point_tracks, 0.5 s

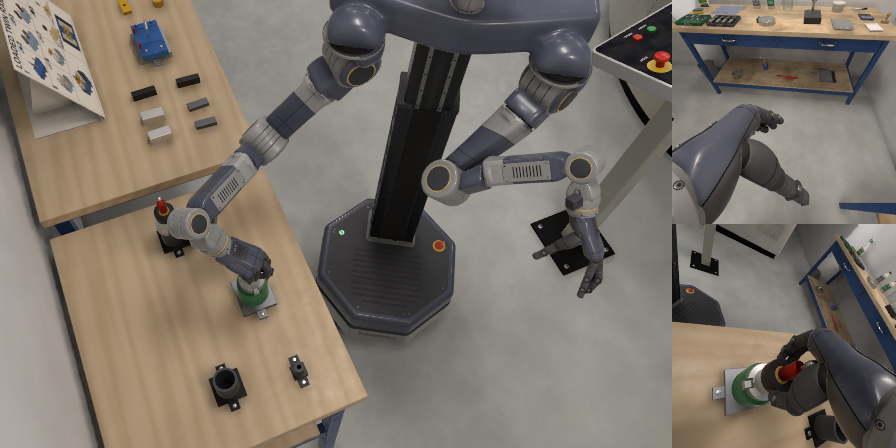R -202 107 1514, -6 47 88, 98 20 -4, 41, tips 14 18 124, 24 75 125, 6 75 125, -10 40 62, -21 40 56. L 472 103 1355, -47 69 55, -74 -65 19, 96, tips 15 12 123, 21 -106 124, 4 -106 125, -13 -107 122, -28 -104 102. Base. Camera 2366, 6 -47 -88
0: (245.8, 245.9, 1.409)
1: (236.4, 265.9, 1.516)
2: (261.8, 271.1, 1.513)
3: (0.014, 0.018, 0.124)
4: (0.024, 0.075, 0.125)
5: (0.006, 0.075, 0.125)
6: (-0.010, 0.040, 0.062)
7: (-0.021, 0.040, 0.056)
10: (599.0, 233.3, 1.289)
11: (537.3, 254.0, 1.365)
12: (581.6, 290.7, 1.344)
13: (0.015, 0.012, 0.123)
14: (0.021, -0.106, 0.124)
15: (0.004, -0.106, 0.125)
16: (-0.013, -0.107, 0.122)
17: (-0.028, -0.104, 0.102)
base: (0.000, 0.000, 0.000)

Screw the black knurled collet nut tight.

0: (246.1, 245.7, 1.409)
1: (245.7, 260.0, 1.524)
2: (252.8, 276.6, 1.505)
3: (0.018, 0.057, 0.111)
4: (0.022, 0.054, 0.120)
5: (0.005, 0.054, 0.118)
6: (-0.010, 0.041, 0.058)
7: (-0.021, 0.040, 0.053)
10: (599.3, 232.9, 1.289)
11: (537.6, 253.7, 1.366)
12: (581.8, 290.3, 1.344)
